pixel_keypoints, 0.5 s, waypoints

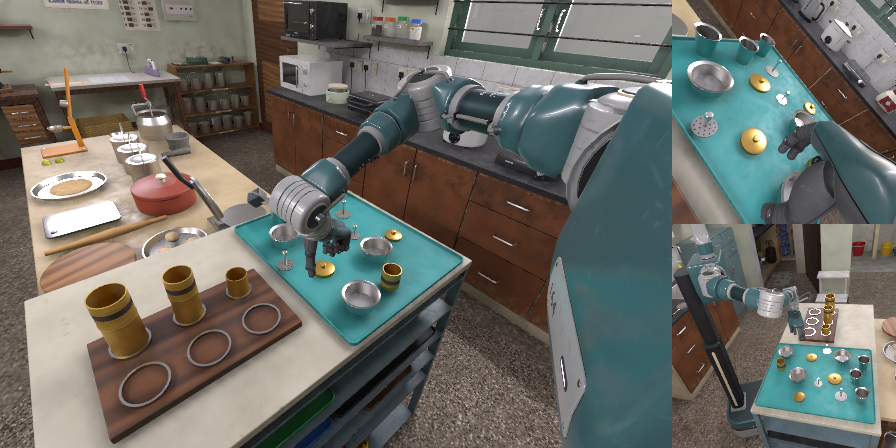R -32 77 676, -5 83 56, 44 -48 76, 62, tips 15 8 125, 24 85 125, 7 85 125, -10 40 66, -22 40 59. Base. Camera 559, 5 -83 -56

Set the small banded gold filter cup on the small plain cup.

R566483589545560593569538568t500499500i500500500m500500500r500500500l500500500 B500500500
